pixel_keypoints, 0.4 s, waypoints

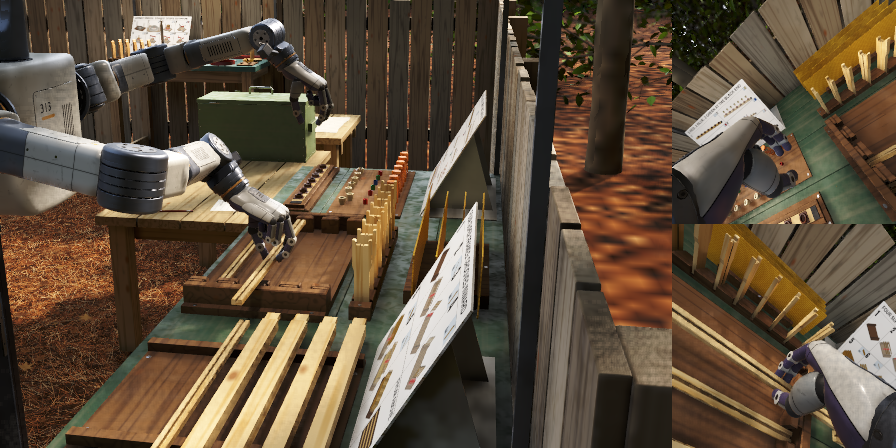R -121 57 1577, 7 96 28, 98 -2 -19, 14, tips 15 32 124, 24 61 125, 6 61 125, -10 42 56, -22 41 51. L -62 -253 1976, 0 95 31, -99 -5 16, 29, tips 15 -25 124, 24 -69 125, 6 -69 125, -10 -40 66, -21 -39 60. Base. Camera 603, 0 -95 -30

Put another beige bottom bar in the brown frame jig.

R451436559450522556460521557t500519494i498491497m500490496r500501499l500501500 L473268500464342500483343500t500500500i500500500m500500500r500500500l500500500 B500500500
